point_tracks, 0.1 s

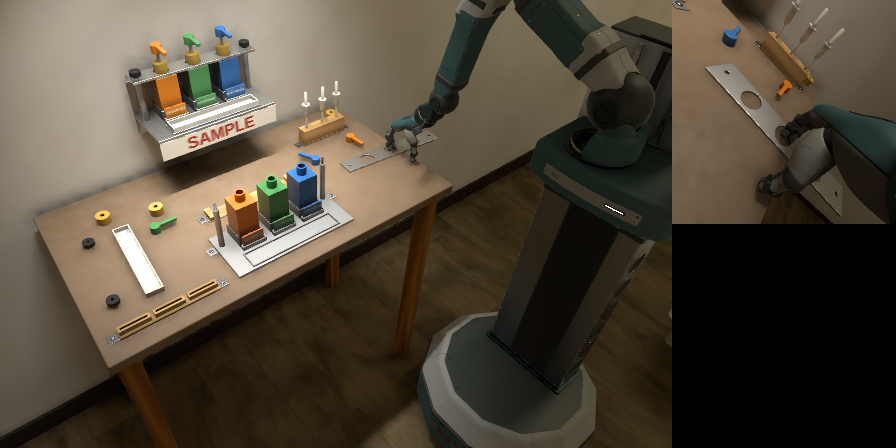R 192 -210 1514, 1 76 65, -66 -49 58, 70, tips 15 5 125, 21 89 125, 4 89 126. Base. Camera 1720, 2 -74 -67
0: (403.8, 114.3, 1.436)
1: (412.2, 157.4, 1.488)
2: (389.8, 144.9, 1.540)
3: (0.015, 0.005, 0.125)
4: (0.021, 0.089, 0.125)
5: (0.004, 0.089, 0.126)
base: (0.000, 0.000, 0.000)

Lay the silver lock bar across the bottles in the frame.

0: (404.3, 109.2, 1.434)
1: (412.8, 152.9, 1.485)
2: (389.7, 139.7, 1.540)
3: (0.015, 0.003, 0.125)
4: (0.021, 0.091, 0.125)
5: (0.004, 0.092, 0.125)
